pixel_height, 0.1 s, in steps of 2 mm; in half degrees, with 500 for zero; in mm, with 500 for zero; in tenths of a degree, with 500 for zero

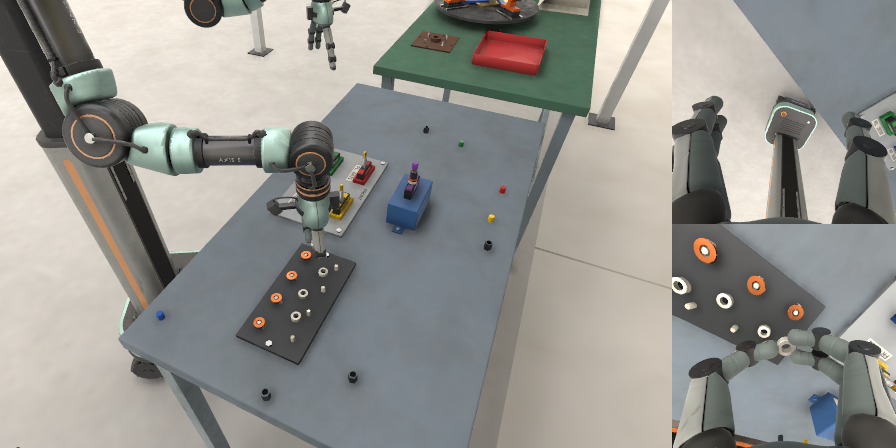R -43 626 576, -1 100 5, -20 -5 98, 9, tips 0 -14 129, 12 12 130, -12 13 130. L -39 518 1224, 0 100 0, 38 0 -92, 126, tips 0 75 145, 12 -74 147, -12 -74 147. Base. Camera 1512, 0 70 71, 100 0 0

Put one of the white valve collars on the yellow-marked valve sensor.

R324220448502511500491t500502499i500497499m500496498 L322053497500500500500 B500500500
